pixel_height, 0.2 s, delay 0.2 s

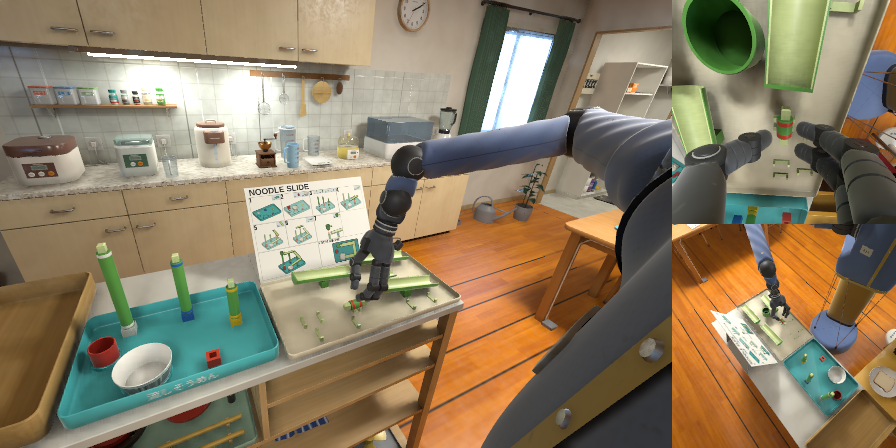R 92 525 673, -26 96 -12, 43 1 -90, 30, tips 0 -27 176, 15 25 178, -15 25 178. Base. Camera 595, 2 44 90, 100 -5 0

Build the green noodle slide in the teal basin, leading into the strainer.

R358298036500500500499t500501500i500501500m500500500 B500500500
